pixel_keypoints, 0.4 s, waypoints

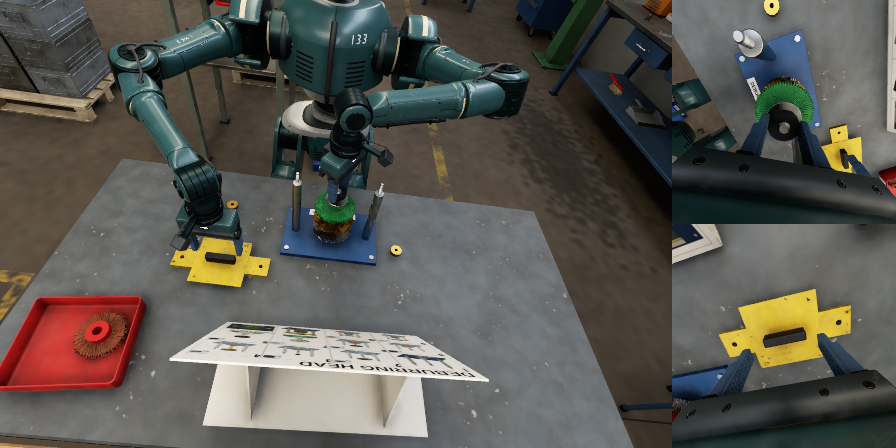R -271 54 739, -11 61 78, -99 -12 -5, 89. L 5 -77 750, -12 62 78, -56 61 -56, 40. Base. Camera 713, 12 -62 -78

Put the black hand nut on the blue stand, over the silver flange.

R372484500405538500357529500 L508388501491449518511450483 B500500500
